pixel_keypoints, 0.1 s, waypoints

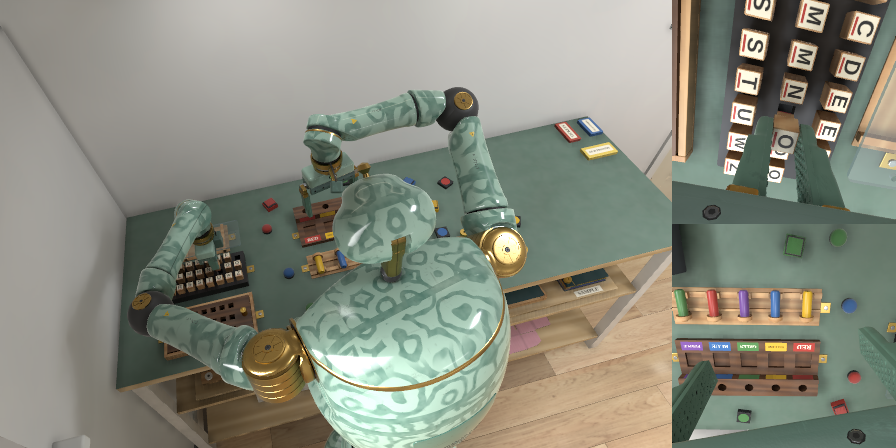R -11 -54 1107, 6 63 77, -88 40 -25, 110. L -348 109 1313, 6 63 78, -23 -75 62, 18. Base. Camera 1140, -6 -63 -77

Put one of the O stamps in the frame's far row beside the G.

R491411500 L364516489376548487377561491 B500500500
